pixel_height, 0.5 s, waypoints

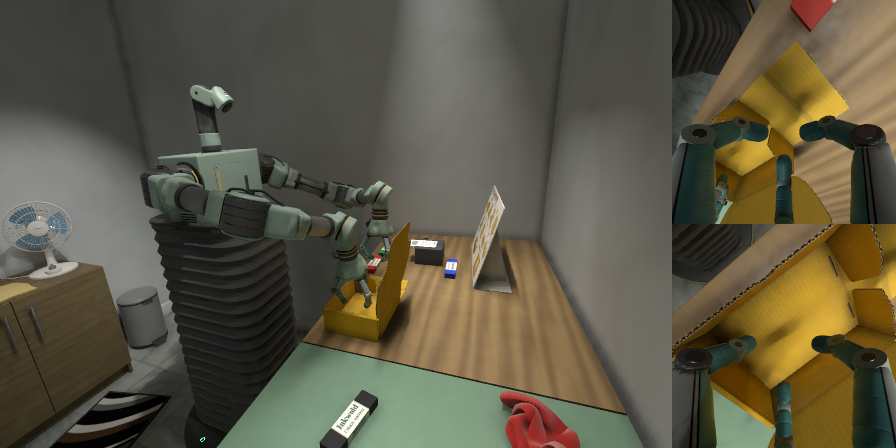R 32 477 841, 14 97 18, 99 -14 -2, 70, tips 0 -43 145, 37 22 145, -37 21 145. L 125 451 1049, -6 99 -13, 64 14 75, 38, tips 0 27 133, 23 -14 133, -23 -13 133. Base. Camera 561, -2 28 96, 100 7 0

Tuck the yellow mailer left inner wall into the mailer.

R360316011507490501499t500500500i500500500m500500500 L384273027499471506499t500500500i500500500m501500500 B500500500
